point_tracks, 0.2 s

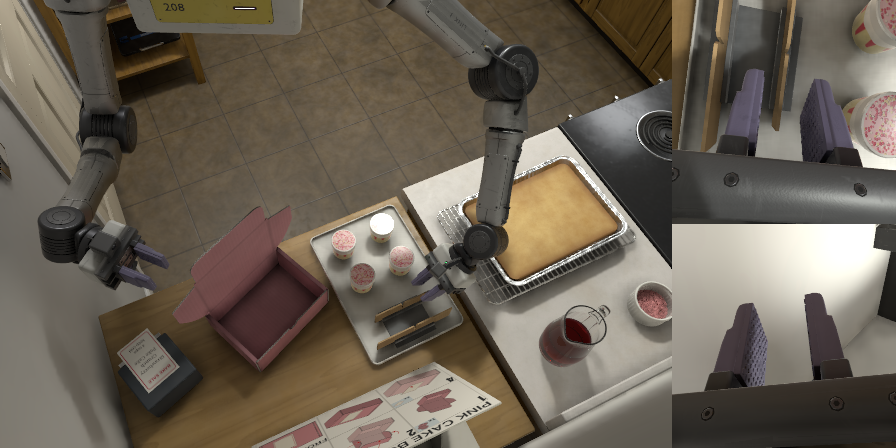R -296 75 931, 92 33 -19, 38 -81 44, 30. L 191 139 1239, -64 61 47, -44 -79 43, 30. Base. Camera 1242, 0 -48 -88
0: (89.2, 244.3, 0.954)
1: (143.5, 283.1, 0.920)
2: (159.8, 256.6, 0.942)
10: (465.4, 255.1, 1.182)
11: (418.0, 278.0, 1.249)
12: (429.6, 297.3, 1.228)
base: (0.000, 0.000, 0.000)

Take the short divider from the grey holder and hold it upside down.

0: (89.3, 244.3, 0.954)
1: (143.6, 283.0, 0.920)
2: (159.9, 256.6, 0.942)
10: (463.4, 258.9, 1.203)
11: (417.3, 281.7, 1.271)
12: (428.8, 300.7, 1.249)
